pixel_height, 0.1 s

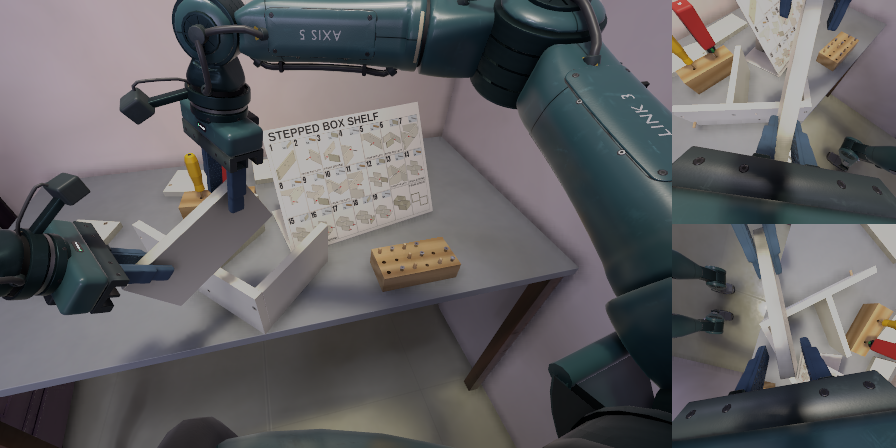R -159 268 364, -18 98 0, -70 -13 70, 45. L -249 338 286, 41 71 57, 71 15 -69, 18. Base. Head -22 42. Camera 579, 0 67 74, 100 0 0

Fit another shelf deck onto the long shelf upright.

R222166353500500500500 L156265243501500499483 B500500500
